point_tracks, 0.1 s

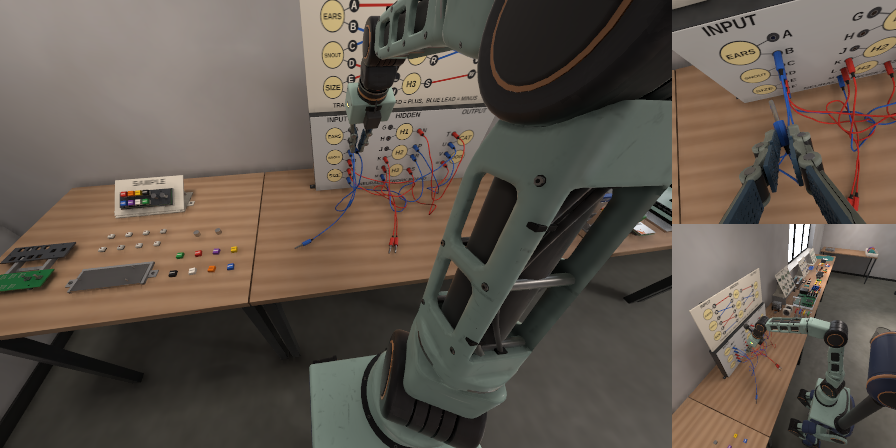R 61 -227 645, -8 28 96, 98 -14 13, 13. Base. Head -7 47. Camera 592, 0 -68 -73
0: (364.9, 112.9, 0.530)
1: (350.7, 144.8, 0.643)
2: (361.7, 143.7, 0.647)
base: (0.000, 0.000, 0.000)
head: (-0.127, 0.825)

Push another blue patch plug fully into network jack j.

0: (385.7, 112.9, 0.543)
1: (370.2, 143.9, 0.656)
2: (376.8, 143.3, 0.659)
head: (-0.127, 0.824)
